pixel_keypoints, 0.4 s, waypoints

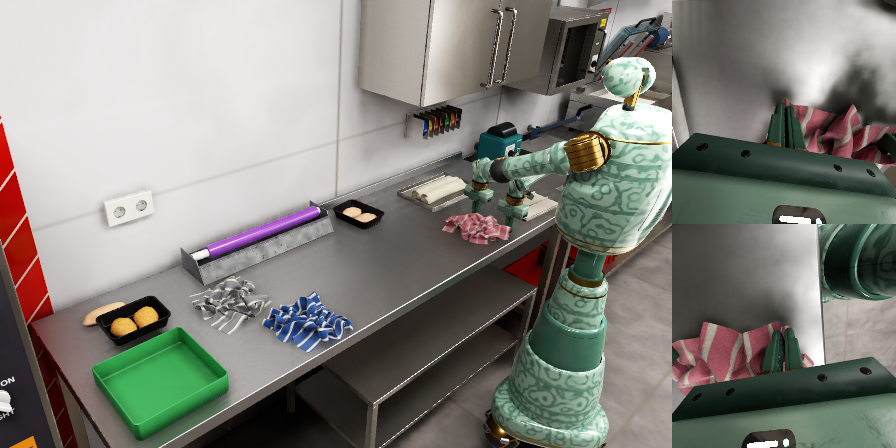R 701 21 2269, -3 88 48, 67 37 -64, 5. L 595 -46 2384, -2 87 49, 67 38 -64, 2. Base. Camera 1105, 3 -88 -48

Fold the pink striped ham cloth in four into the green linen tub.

R676467500670505498672507502 L641444500638482501636481498 B500499500
